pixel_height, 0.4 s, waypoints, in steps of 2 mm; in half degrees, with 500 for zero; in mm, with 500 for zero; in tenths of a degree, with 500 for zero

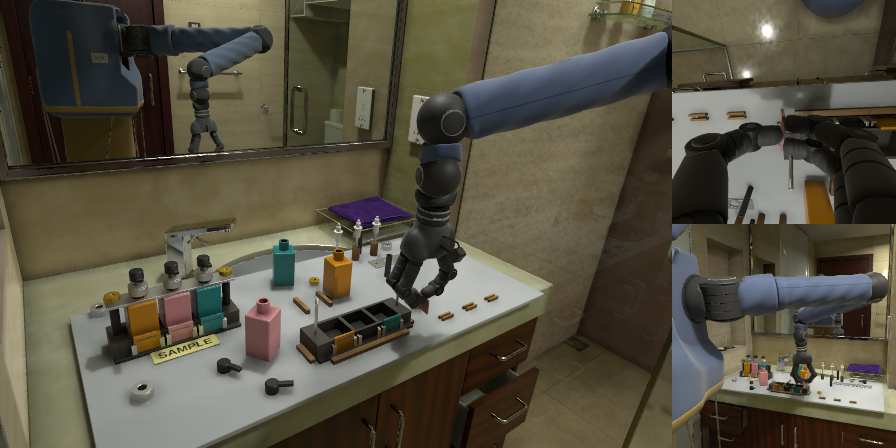R 198 452 761, 2 100 8, -89 6 -45, 0, tips 0 -13 158, 15 9 160, -15 9 160. Base. Camera 1348, 2 37 93, 100 -6 0

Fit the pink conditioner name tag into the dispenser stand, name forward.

R400301449506575507500t500506497i500495498m500495498 B500500500
